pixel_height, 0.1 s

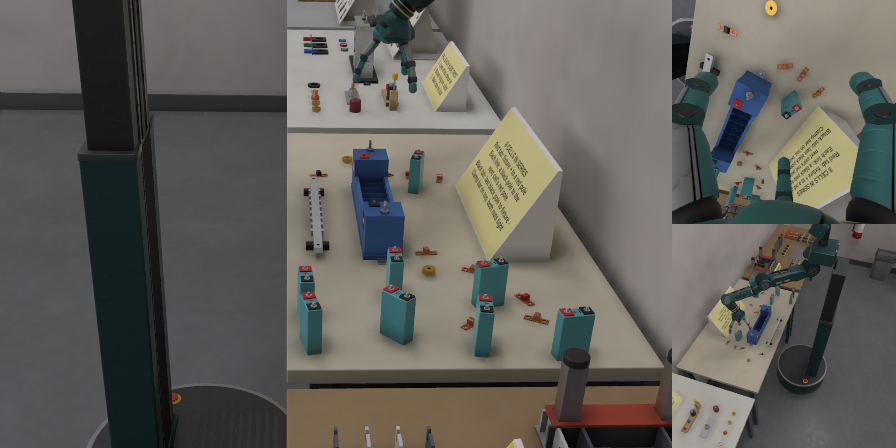R 150 594 2024, 0 100 0, 100 0 5, 148, tips 0 -84 153, 73 42 153, -73 42 153. Base. Camera 856, 1 44 90, 100 -3 0

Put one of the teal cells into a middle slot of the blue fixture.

hold
